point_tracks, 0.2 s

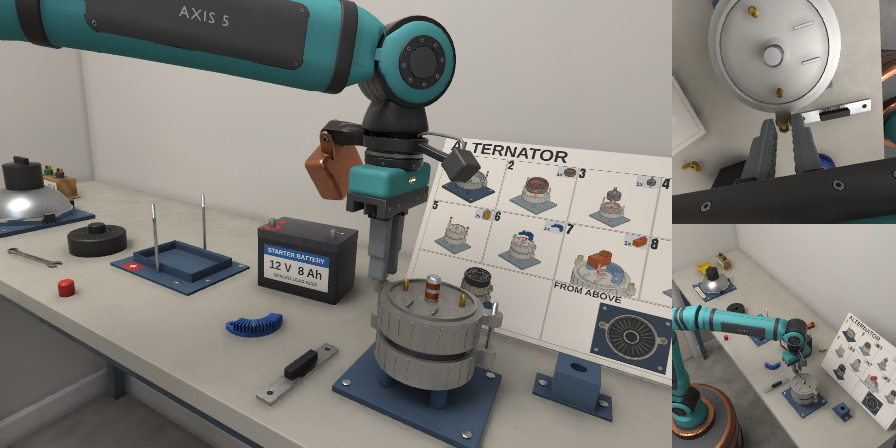R 56 50 496, -6 96 29, -57 20 -80, 16. Base. Camera 318, 5 -96 -29
0: (392.2, 163.9, 0.461)
1: (389.4, 260.7, 0.510)
2: (374.9, 269.4, 0.481)
base: (0.000, 0.000, 0.000)

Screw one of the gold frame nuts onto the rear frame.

0: (391.5, 164.2, 0.462)
1: (385.7, 262.7, 0.504)
2: (377.6, 267.5, 0.488)
